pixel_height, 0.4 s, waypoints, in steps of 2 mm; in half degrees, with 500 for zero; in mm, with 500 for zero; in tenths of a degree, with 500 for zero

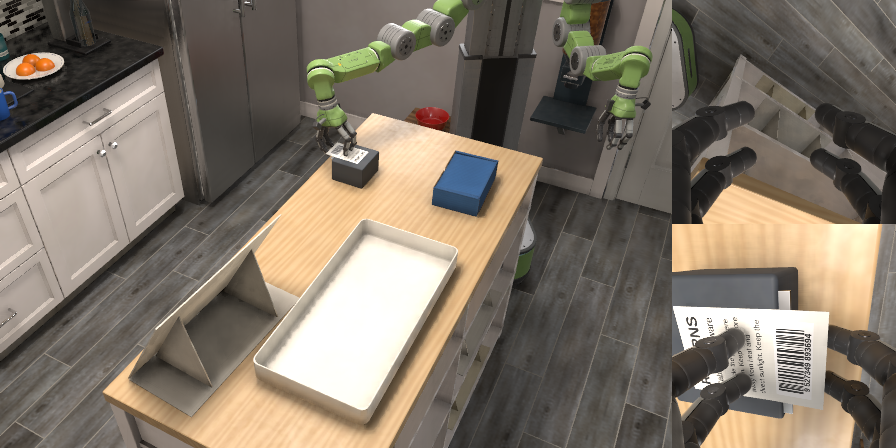R 2 1171 1778, 22 97 -12, -84 25 48, 50, tips 18 -33 146, 18 33 146, -18 33 147, -18 -33 146. L 845 1130 1749, -9 99 -14, 15 -13 -98, 40, tips 19 28 146, 18 -28 146, -18 -28 146, -18 28 147. Base. Camera 2133, 0 64 77, 100 1 0

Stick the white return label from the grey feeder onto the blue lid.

R343147486500502501501t500500500i500500500m500500500r500499500 L609141501501500500499i500500500m500500500r500500500 B500500500
